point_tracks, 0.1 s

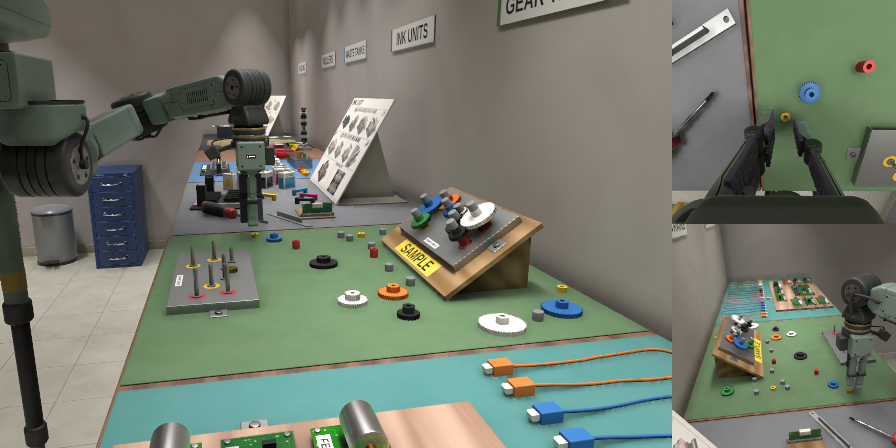R -166 -18 1085, 0 97 23, 21 22 -95, 24. Base. Camera 1102, 0 -97 -23
0: (248.8, 153.6, 1.057)
1: (250.5, 211.9, 1.106)
2: (251.9, 216.5, 1.064)
base: (0.000, 0.000, 0.000)

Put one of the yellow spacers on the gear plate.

0: (249.9, 157.8, 1.058)
1: (251.6, 215.9, 1.107)
2: (253.0, 220.7, 1.065)
